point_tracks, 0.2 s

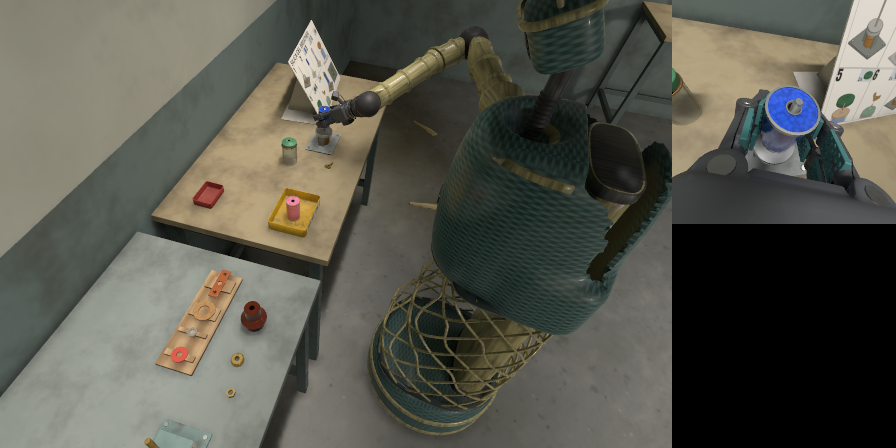R -50 -416 1575, -70 1 71, 57 -59 57, 46. Base. Camera 1014, 5 -67 -74
0: (344.3, 110.1, 1.489)
1: (317.2, 120.3, 1.556)
2: (327.2, 112.9, 1.594)
base: (0.000, 0.000, 0.000)

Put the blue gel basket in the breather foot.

0: (344.1, 114.2, 1.502)
1: (317.6, 123.9, 1.570)
2: (326.8, 117.0, 1.605)
